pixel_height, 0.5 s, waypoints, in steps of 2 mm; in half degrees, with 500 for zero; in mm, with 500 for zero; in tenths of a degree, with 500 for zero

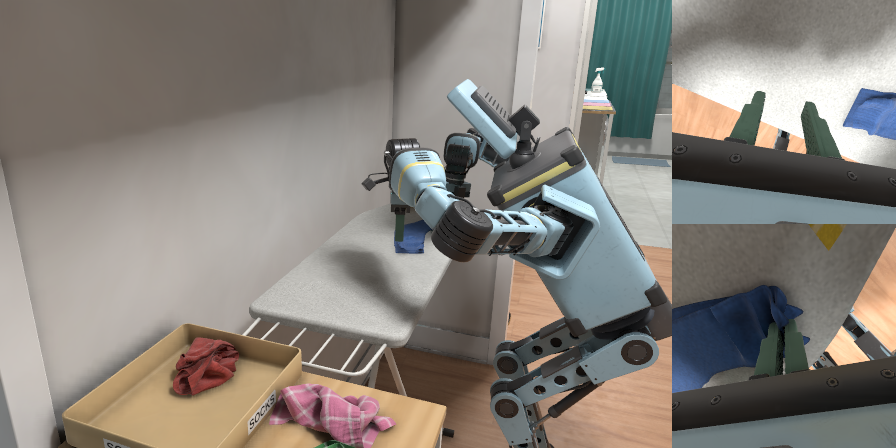R 371 571 1717, -10 99 -6, 88 12 46, 5. L 159 476 1307, -1 100 0, 12 0 99, 40. Base. Camera 1466, 0 33 95, 100 1 0

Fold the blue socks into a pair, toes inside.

R446214452501499499498 L398232495500500500500 B500500500
